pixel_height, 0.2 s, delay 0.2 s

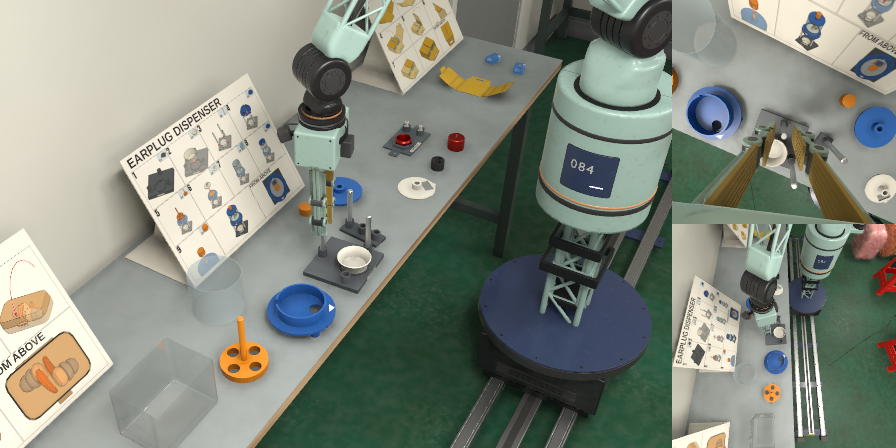R -24 1032 1319, 0 100 0, 23 0 97, 34. Base. Camera 1141, 0 62 78, 100 0 0

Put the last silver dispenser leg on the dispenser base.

R329191158 B500500500
